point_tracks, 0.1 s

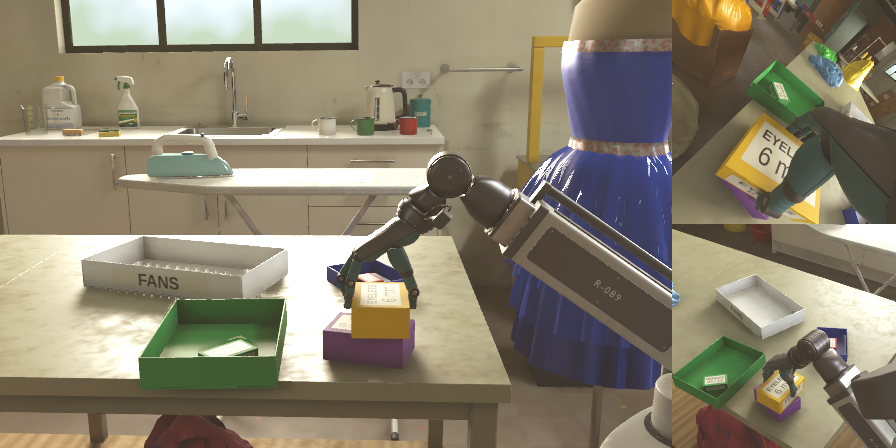R 65 122 1157, 2 98 22, -100 0 7, 85, tips 15 -7 122, 21 94 121, 4 93 123, -12 93 119, -28 97 101. Camera 474, -1 -97 -23
0: (375.6, 226.2, 1.132)
1: (409.1, 299.9, 1.154)
2: (343.2, 299.6, 1.161)
3: (0.015, -0.007, 0.122)
4: (0.021, 0.094, 0.121)
5: (0.004, 0.093, 0.123)
6: (-0.012, 0.093, 0.119)
7: (-0.028, 0.097, 0.101)

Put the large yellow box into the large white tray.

0: (375.8, 214.4, 1.127)
1: (404.6, 288.7, 1.150)
2: (347.6, 288.3, 1.156)
3: (0.017, 0.023, 0.122)
4: (0.021, 0.074, 0.123)
5: (0.004, 0.090, 0.123)
6: (-0.013, 0.091, 0.120)
7: (-0.028, 0.100, 0.099)
